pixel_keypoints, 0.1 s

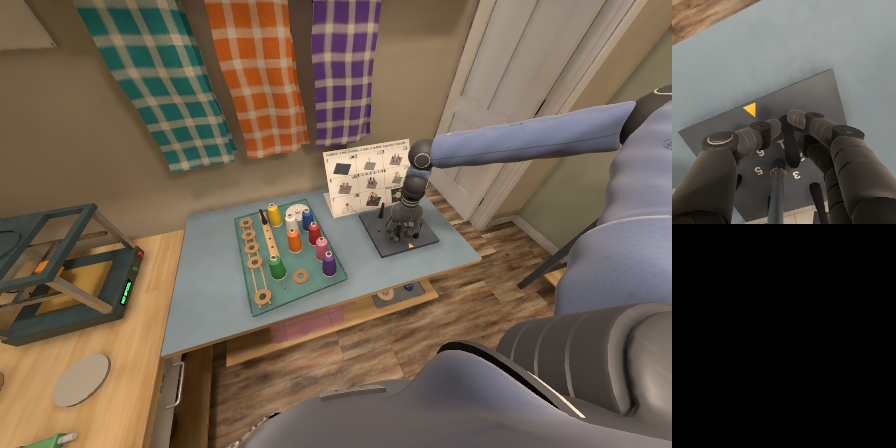R 259 47 911, 1 69 73, -99 -9 10, 6, tips 0 -14 176, 15 13 178, -15 15 178. Base. Camera 765, 0 -68 -73

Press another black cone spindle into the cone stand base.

R568488510563519510560518509t500509496i500494498m500492497 B500500500
